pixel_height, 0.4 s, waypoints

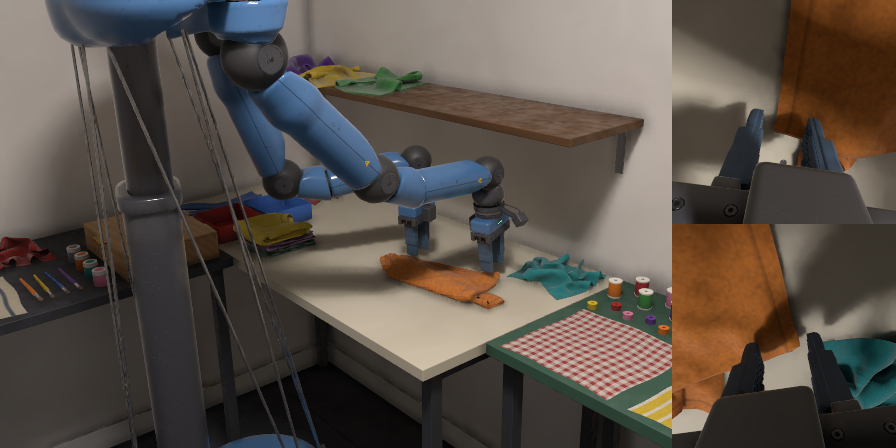R 330 720 1661, 9 99 6, 64 -10 76, 40. L 169 725 1788, 1 100 1, -62 2 -78, 36. Base. Camera 766, -2 34 94, 100 5 0

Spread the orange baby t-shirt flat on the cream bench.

R490272018497499504500 L418255016496497505500 B500500500
